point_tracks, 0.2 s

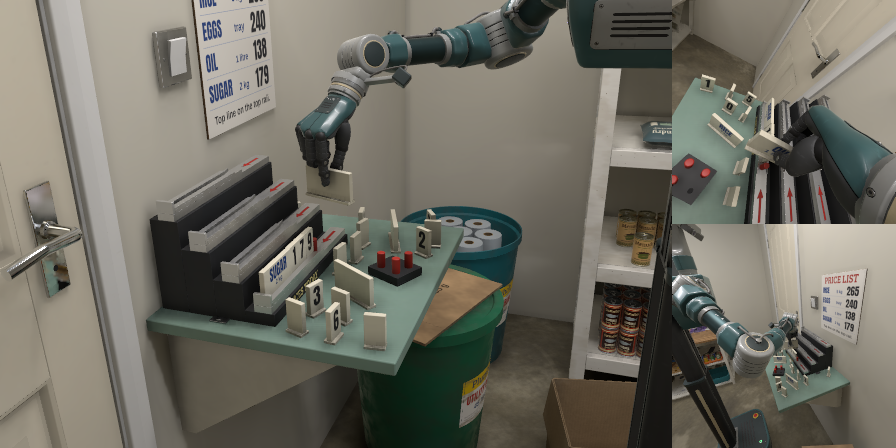R -15 -79 1131, -1 95 32, -67 23 -71, 0, tips 15 34 124, 16 52 126, 7 45 63, -10 43 56, -22 41 51. Base. Camera 1331, -4 -93 -37
0: (327.1, 106.1, 1.092)
1: (330.4, 175.5, 1.138)
2: (322.4, 177.6, 1.123)
3: (0.015, 0.034, 0.124)
4: (0.016, 0.052, 0.126)
5: (0.007, 0.045, 0.063)
6: (-0.010, 0.043, 0.056)
7: (-0.022, 0.041, 0.051)
base: (0.000, 0.000, 0.000)

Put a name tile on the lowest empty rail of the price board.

0: (319.7, 109.1, 1.122)
1: (322.8, 176.6, 1.168)
2: (312.6, 177.7, 1.159)
3: (0.017, 0.045, 0.120)
4: (0.019, 0.041, 0.121)
5: (0.007, 0.044, 0.063)
6: (-0.010, 0.043, 0.055)
7: (-0.021, 0.041, 0.051)
